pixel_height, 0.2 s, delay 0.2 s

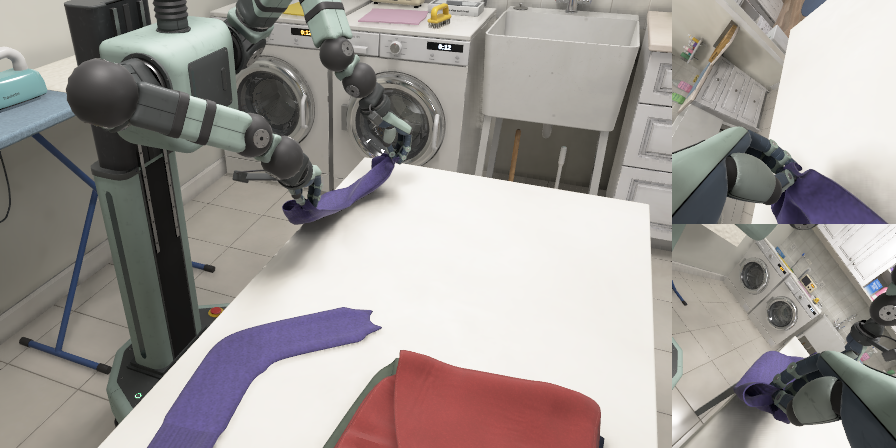R -68 567 1041, 4 98 18, 28 -19 94, 0, tips 14 44 100, 22 46 105, 3 51 105, -10 45 102. L 125 564 1241, -8 100 -3, -92 -9 -38, 0, tips 12 -41 101, 18 -51 106, 3 -49 105, -10 -44 102. Base. Camera 640, 0 51 86, 100 1 0

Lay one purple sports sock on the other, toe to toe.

R302186108501503501500t503519489i494483492m501491496r500500500 L393144111500498500501t505479488i498520491m501510495r500499500
